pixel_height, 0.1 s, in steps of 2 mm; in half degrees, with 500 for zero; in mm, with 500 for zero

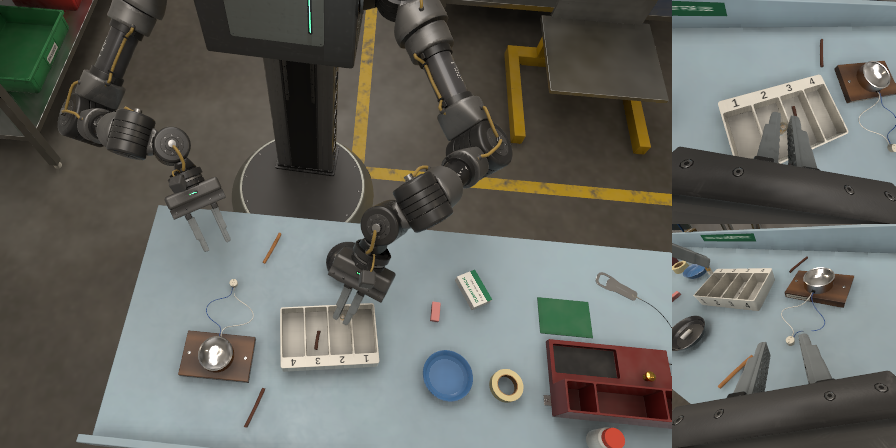R -231 969 451, 40 53 -75, -88 0 -47, 36. L 31 962 294, -34 73 -58, -88 -3 47, 11. Camera 1946, 2 89 45, 100 -2 0

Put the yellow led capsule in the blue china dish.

R210232496505500503500 L368325492502481499490
